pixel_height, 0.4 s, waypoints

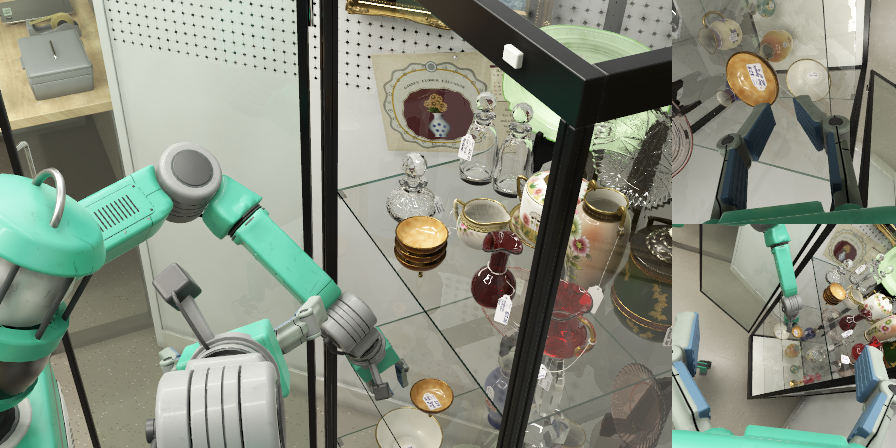R -81 535 522, -5 51 86, 94 -26 21, 116. L 104 1133 980, 40 90 18, -83 43 -36, 20. Base. Camera 1233, 0 62 79, 100 0 0

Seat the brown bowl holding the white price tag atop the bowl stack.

R243333698 L412400036499500499500 B500500500
